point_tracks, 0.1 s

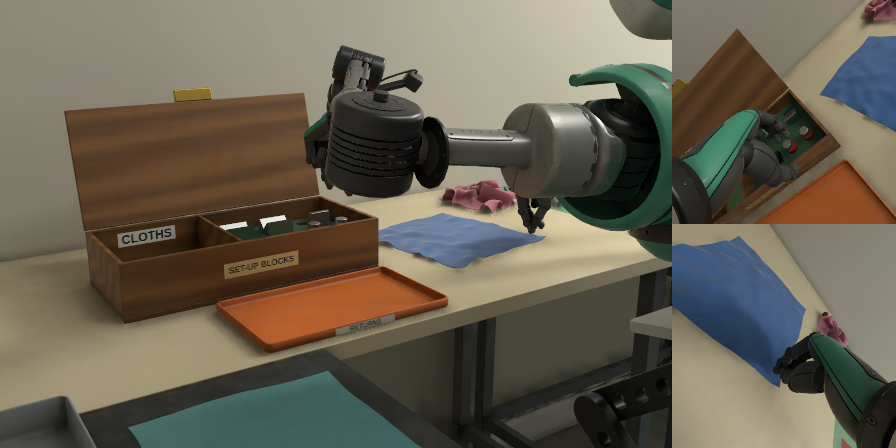R 390 4 1463, 11 93 35, -67 -19 72, 0, tips 16 55 120, 24 51 125, 5 43 119, -10 42 59, -22 41 53. L 9 -66 1240, 3 96 28, 40 25 -88, 41, tips 15 -19 124, 24 -75 125, 6 -75 125, -10 -41 66, -21 -39 59. Base. Camera 434, -1 -96 -27
0: (534.1, 165.8, 1.421)
1: (540.0, 226.0, 1.456)
2: (531.1, 224.0, 1.470)
3: (0.016, 0.055, 0.120)
4: (0.024, 0.051, 0.125)
5: (0.005, 0.043, 0.119)
6: (-0.010, 0.042, 0.059)
7: (-0.022, 0.041, 0.053)
10: (338.8, 109.6, 1.206)
11: (348.4, 186.5, 1.213)
12: (333.1, 179.0, 1.267)
13: (0.015, -0.019, 0.124)
14: (0.024, -0.075, 0.125)
15: (0.006, -0.075, 0.125)
16: (-0.010, -0.041, 0.066)
17: (-0.021, -0.039, 0.059)
base: (0.000, 0.000, 0.000)

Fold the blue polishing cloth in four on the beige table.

0: (531.4, 157.1, 1.428)
1: (544.5, 219.6, 1.446)
2: (519.0, 214.2, 1.488)
3: (0.015, 0.019, 0.124)
4: (0.025, 0.072, 0.126)
5: (0.006, 0.073, 0.126)
6: (-0.011, 0.041, 0.064)
7: (-0.021, 0.039, 0.059)
10: (356.7, 109.6, 1.230)
11: (366.9, 184.8, 1.238)
12: (349.3, 177.7, 1.291)
16: (-0.010, -0.041, 0.065)
